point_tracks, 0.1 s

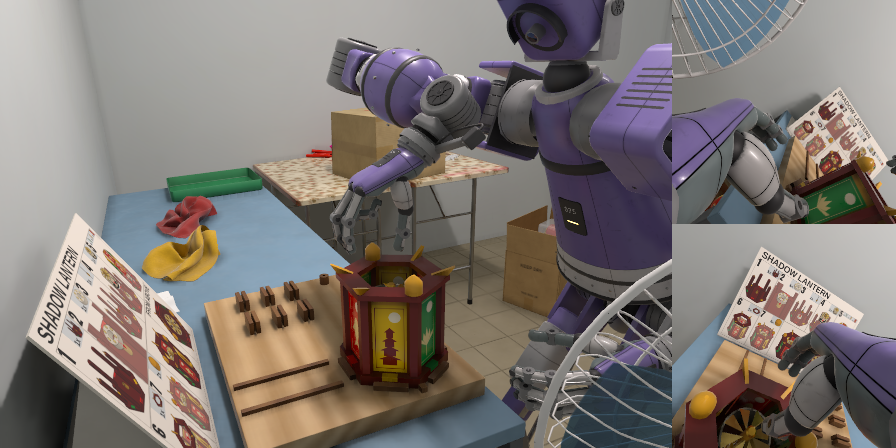R 56 27 710, -5 97 24, -97 1 -23, 58, tips 15 10 125, 24 83 125, 6 84 125, -10 40 66. L 248 167 625, -82 -7 56, 54 -40 74, 70, tips 15 -4 124, 21 -89 126, 4 -89 125, -12 -90 122. Base. Camera 486, -5 -95 -32
0: (379.6, 158.6, 0.681)
1: (399.0, 241.1, 0.719)
2: (347.4, 241.9, 0.701)
3: (0.015, 0.010, 0.125)
4: (0.024, 0.083, 0.125)
5: (0.006, 0.084, 0.125)
6: (-0.010, 0.040, 0.066)
10: (640.5, 377.7, 0.557)
11: (538.1, 334.5, 0.658)
12: (520.7, 376.7, 0.591)
13: (0.015, -0.004, 0.124)
14: (0.021, -0.089, 0.126)
15: (0.004, -0.089, 0.125)
16: (-0.012, -0.090, 0.122)
base: (0.000, 0.000, 0.000)

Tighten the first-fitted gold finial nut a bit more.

0: (358.7, 147.1, 0.729)
1: (371.9, 227.8, 0.761)
2: (322.4, 223.6, 0.740)
4: (0.024, 0.084, 0.125)
5: (0.006, 0.085, 0.125)
10: (640.4, 377.6, 0.557)
11: (538.0, 334.5, 0.658)
12: (520.6, 376.7, 0.592)
13: (0.015, -0.005, 0.124)
